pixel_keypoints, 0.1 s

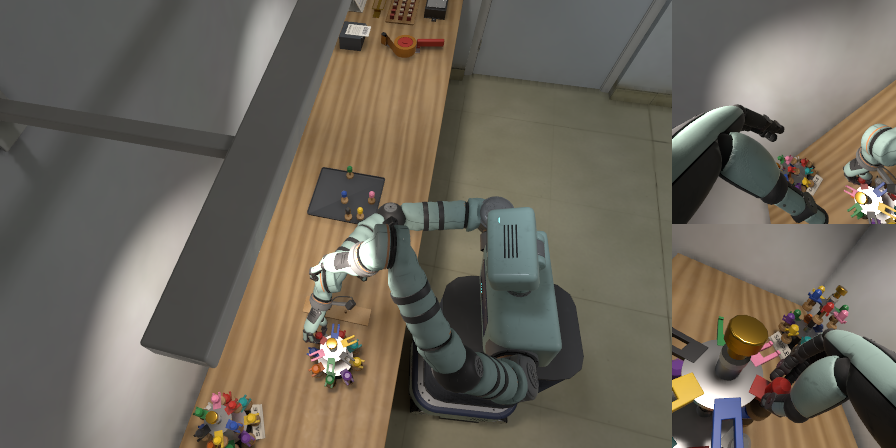R -48 328 1292, 19 65 74, -71 61 -35, 14, tips 13 25 104, 18 50 105, 3 53 105. L 8 108 926, 6 49 87, 99 7 -10, 81, tips 13 10 103, 18 -89 104, 3 -90 105. Base. Camera 1498, -6 -49 -87

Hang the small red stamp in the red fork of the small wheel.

R473636500485662498480669502t500507498i499496499m500495498 L500538500
